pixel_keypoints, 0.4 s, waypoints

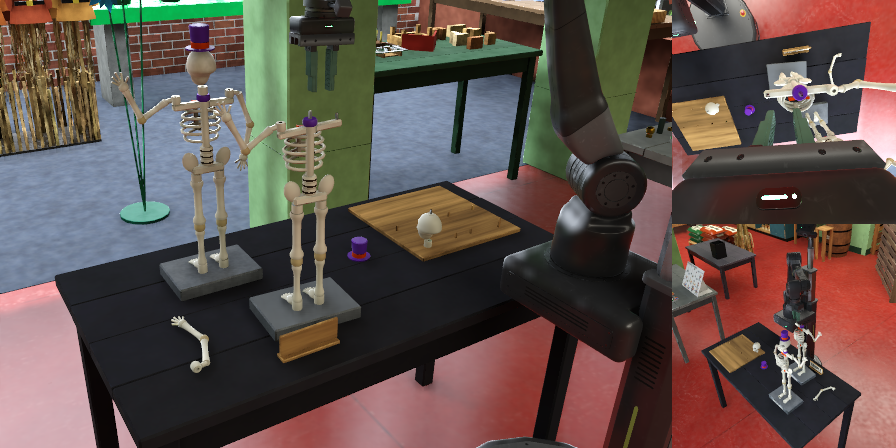R -28 -260 1255, -3 92 38, -87 16 -46, 25. Base. Camera 814, 3 -90 -44

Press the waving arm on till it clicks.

R489190493498287499476291500 B500500500
